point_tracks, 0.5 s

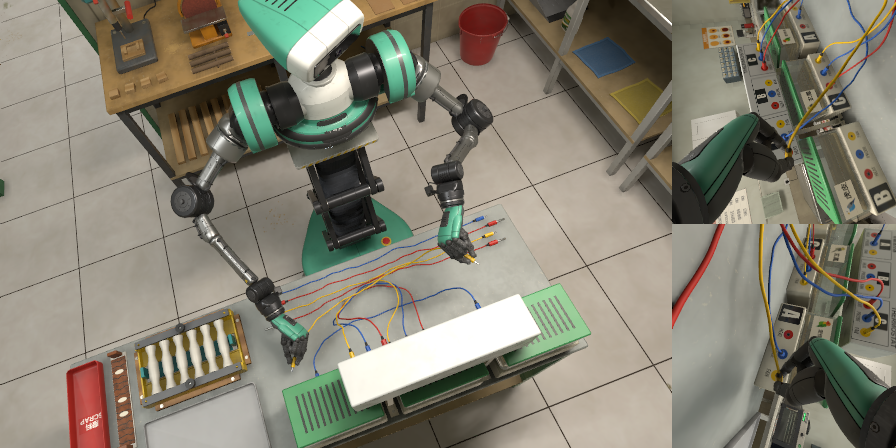R -120 384 1292, -7 99 11, 98 9 -19, 0, tips 15 37 124, 16 57 126, 7 45 63, -10 43 56, -22 42 51. L 339 83 1164, 69 71 16, 66 -70 27, 0, tips 15 -37 124, 16 -58 125, 6 -45 63, -10 -43 56, -22 -42 51. Base. Camera 1370, -12 -45 -88
0: (295.2, 317.9, 1.278)
1: (289.3, 358.5, 1.293)
2: (296.1, 359.5, 1.290)
3: (0.015, 0.037, 0.124)
4: (0.016, 0.057, 0.126)
5: (0.007, 0.045, 0.063)
6: (-0.010, 0.043, 0.056)
7: (-0.022, 0.042, 0.051)
10: (437.5, 222.3, 1.145)
11: (470.5, 252.8, 1.167)
12: (466.0, 258.4, 1.161)
13: (0.015, -0.037, 0.124)
14: (0.016, -0.058, 0.125)
15: (0.006, -0.045, 0.063)
16: (-0.010, -0.043, 0.056)
17: (-0.022, -0.042, 0.051)
base: (0.000, 0.000, 0.000)

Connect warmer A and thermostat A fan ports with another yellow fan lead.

0: (289.5, 322.4, 1.271)
1: (291.2, 364.3, 1.282)
2: (298.2, 363.7, 1.280)
3: (0.016, 0.050, 0.120)
4: (0.018, 0.044, 0.122)
5: (0.006, 0.045, 0.063)
6: (-0.010, 0.043, 0.055)
7: (-0.021, 0.041, 0.051)
10: (435.1, 231.8, 1.125)
11: (463.5, 268.8, 1.143)
12: (457.4, 273.6, 1.139)
13: (0.016, -0.051, 0.119)
14: (0.018, -0.045, 0.120)
16: (-0.011, -0.043, 0.056)
17: (-0.022, -0.042, 0.050)
